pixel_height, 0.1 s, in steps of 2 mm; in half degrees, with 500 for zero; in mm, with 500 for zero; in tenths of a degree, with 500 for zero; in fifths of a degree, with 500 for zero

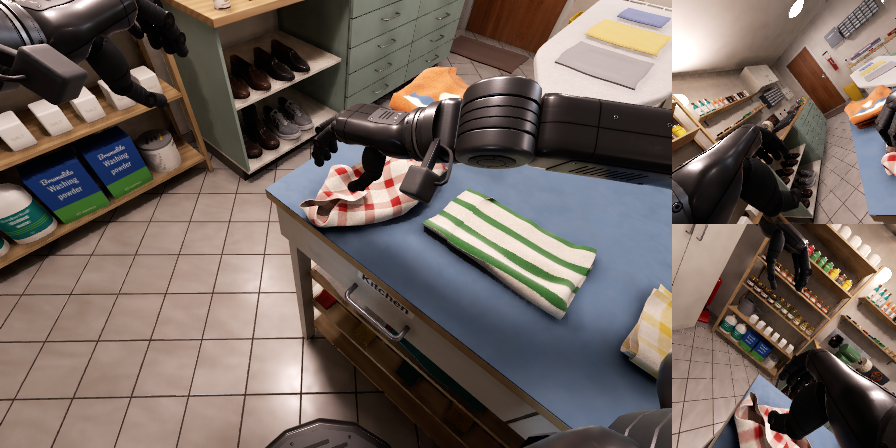R 13 318 354, -31 93 22, -75 -38 55, 45, tips 15 17 124, 21 77 125, 4 77 125, -13 78 122, -28 80 109. L -194 188 374, 18 82 54, -27 57 -78, 50, tips 15 -14 124, 21 -79 125, 4 -79 125, -13 -80 121, -28 -81 110. Base. Head -17 46. Camera 1309, 2 78 62, 100 -3 0

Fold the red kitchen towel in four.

R345170493503500504501t500500500i500500500m500500500r500500500l500499500 L164071561500500500501t500500500i500501500m500500500r500500500l500500500 B500500500
